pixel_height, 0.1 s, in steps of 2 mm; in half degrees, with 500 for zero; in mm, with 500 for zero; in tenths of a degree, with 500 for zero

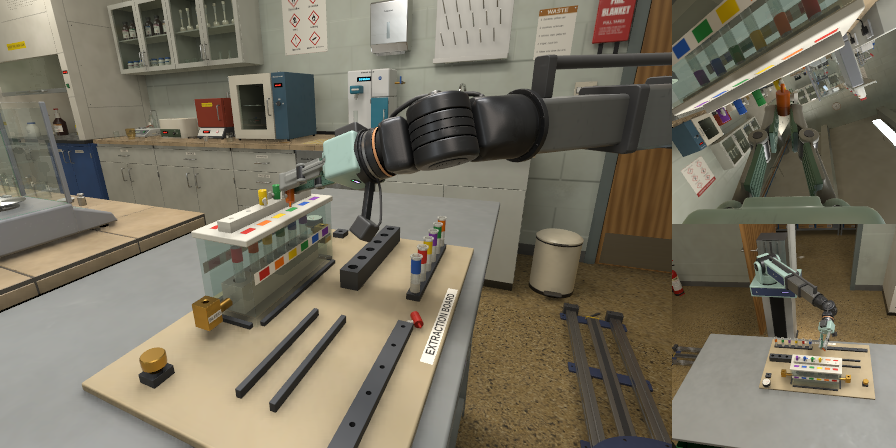R -66 113 528, -80 33 51, -60 -39 -70, 12. Base. Camera 1193, -1 32 95, 100 3 0

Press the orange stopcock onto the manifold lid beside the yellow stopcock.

R254177544550491506489 B500500500
